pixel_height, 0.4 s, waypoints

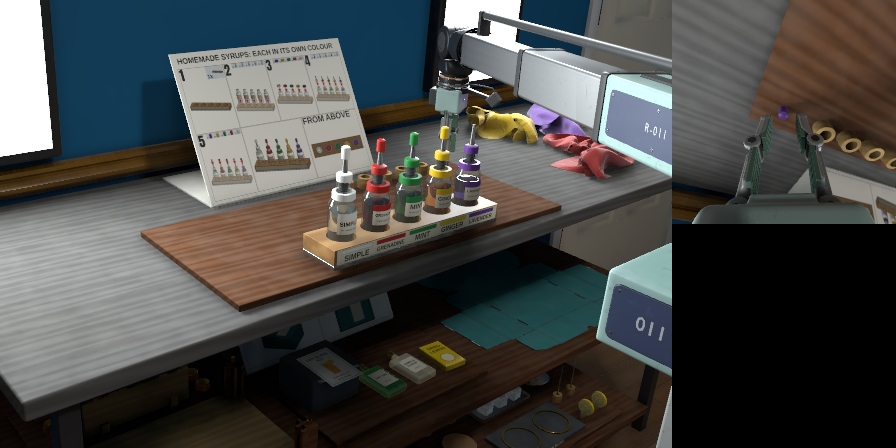R 270 526 1702, 0 100 0, -41 0 -91, 30. Base. Camera 588, 2 39 92, 100 -5 0

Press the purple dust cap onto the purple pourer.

R446148058500499500500
